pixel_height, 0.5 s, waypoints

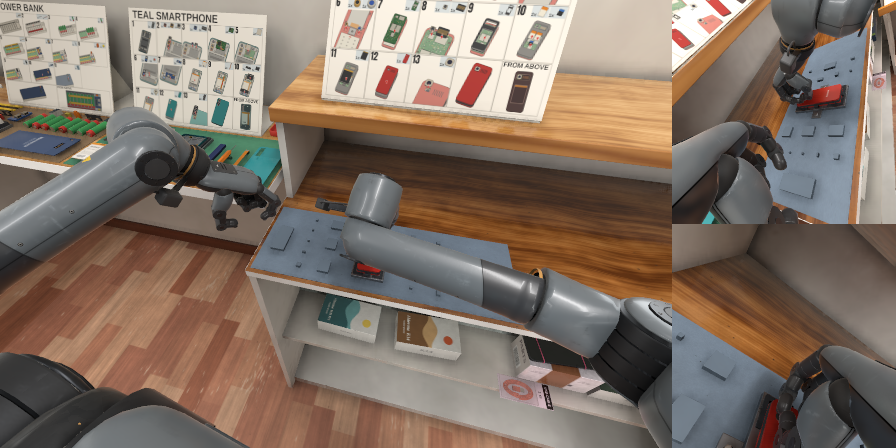R 80 486 449, 0 100 1, 36 -1 93, 0, tips 17 39 106, 24 51 108, 6 44 73, -13 40 65. L -165 397 403, -1 100 0, -86 0 -52, 25, tips 17 -18 108, 27 -75 109, 6 -44 75, -13 -40 67. Base. Camera 506, 0 71 71, 100 0 0

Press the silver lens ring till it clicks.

R373231034499500499500t504518490i499483488m500500497r500500497 L249219109501499499500t500500500i500500500m500500500r500500500 B500500501
